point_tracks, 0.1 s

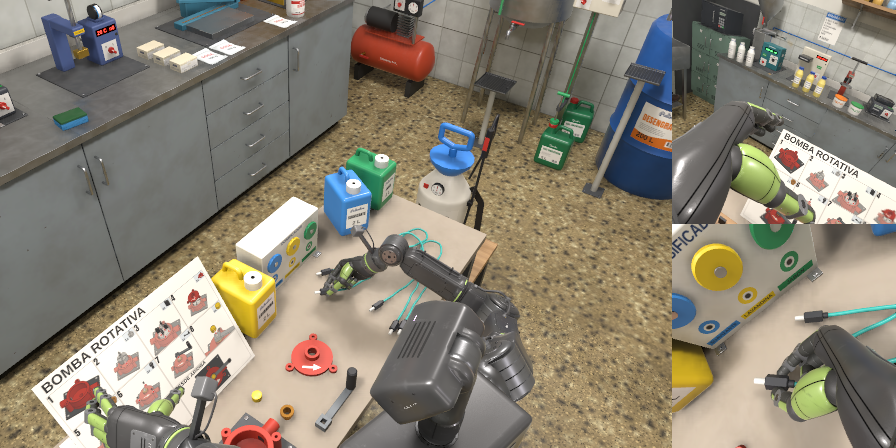R -22 177 1500, -68 73 0, -23 -21 95, 4, tips 13 35 124, 16 62 125, 7 45 62, -10 43 56, -22 42 51. L -301 261 853, -28 -17 95, 96 4 29, 96, tips 15 12 123, 21 -106 124, 4 -106 125, -13 -107 122, -28 -104 102. Base. Camera 1180, 4 -75 -66
0: (357.1, 256.1, 1.500)
1: (327.8, 290.3, 1.489)
2: (325.8, 287.5, 1.511)
3: (0.013, 0.035, 0.124)
4: (0.016, 0.062, 0.125)
5: (0.007, 0.045, 0.062)
6: (-0.010, 0.043, 0.056)
7: (-0.022, 0.042, 0.051)
10: (132.6, 434.8, 0.739)
11: (177.3, 391.7, 0.869)
12: (97.0, 395.5, 0.836)
13: (0.015, 0.012, 0.123)
14: (0.021, -0.106, 0.124)
15: (0.004, -0.106, 0.125)
16: (-0.013, -0.107, 0.122)
17: (-0.028, -0.104, 0.102)
base: (0.000, 0.000, 0.000)

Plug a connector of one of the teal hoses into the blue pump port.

0: (351.4, 259.5, 1.488)
1: (319.2, 291.4, 1.482)
2: (318.7, 289.4, 1.502)
3: (0.016, 0.047, 0.120)
4: (0.017, 0.051, 0.122)
5: (0.006, 0.044, 0.063)
6: (-0.010, 0.043, 0.055)
10: (132.5, 434.9, 0.739)
11: (177.2, 391.7, 0.870)
12: (96.8, 395.5, 0.836)
